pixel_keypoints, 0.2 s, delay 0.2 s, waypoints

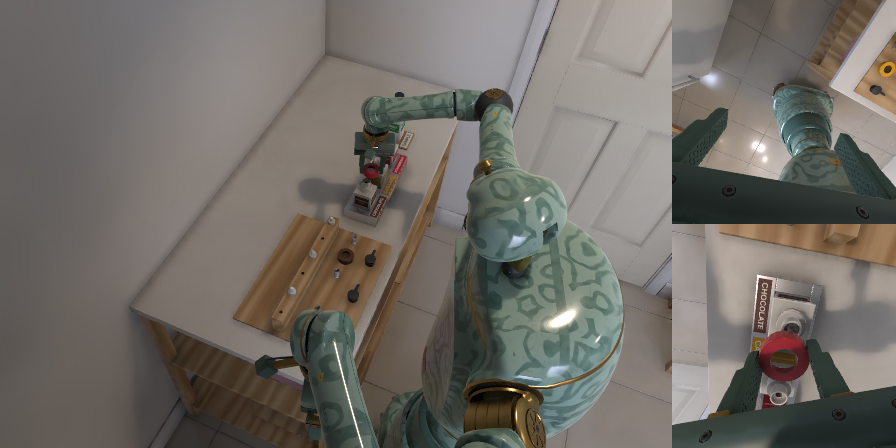R 103 -160 1581, -3 64 77, -100 -3 -2, 45. L -23 288 905, -3 63 78, 15 -76 63, 110. Base. Camera 1292, 3 -63 -77

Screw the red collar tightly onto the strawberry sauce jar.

R545345515549391516531394512 L486711500491703500478816500 B500500500
